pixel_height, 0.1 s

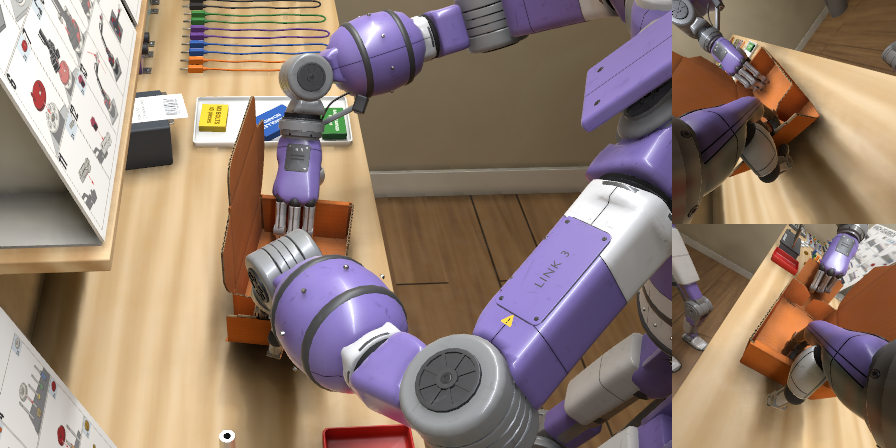R -12 889 1117, 3 100 7, -13 7 -99, 65, tips 15 6 125, 21 87 126, 4 87 125, -12 87 121. L -45 870 853, -22 97 -8, -10 -10 -99, 0, tips 18 -38 105, 21 -56 106, 7 -44 68, -10 -41 60. Base. Camera 909, 2 62 79, 100 -4 0

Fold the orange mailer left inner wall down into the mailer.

R309235000506500496506t500500500i500499500m498512504r500499500 L274346037499500500500t501488493i500512493m500500498r500500498 B500500500
